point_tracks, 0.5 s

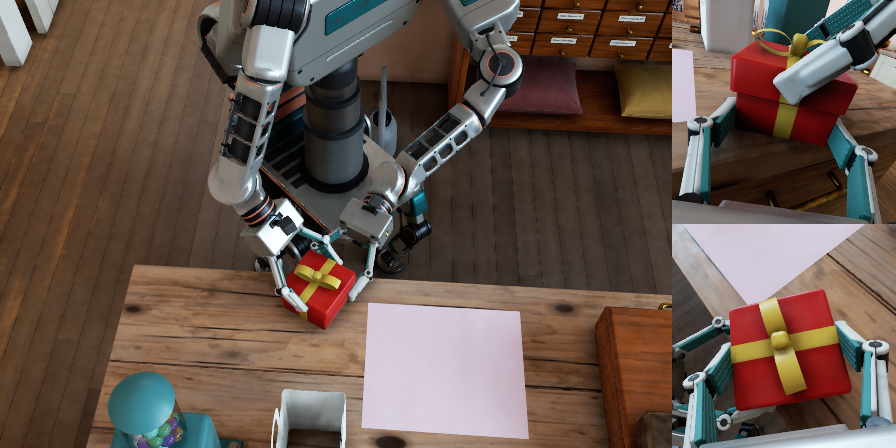R -35 115 1528, 56 72 40, -54 69 -48, 109. L -14 114 1590, -52 77 -37, -85 -42 31, 99. Camera 1377, -1 -58 -82
0: (280.4, 237.7, 1.480)
1: (334.9, 258.5, 1.559)
2: (298.0, 306.7, 1.497)
10: (358.2, 233.5, 1.634)
11: (303.2, 266.7, 1.608)
12: (353.6, 293.0, 1.571)

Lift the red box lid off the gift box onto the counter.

0: (309.4, 264.8, 1.403)
1: (360.6, 273.7, 1.498)
2: (341.8, 330.1, 1.429)
10: (358.1, 233.3, 1.634)
11: (304.2, 267.0, 1.607)
12: (352.6, 292.3, 1.572)
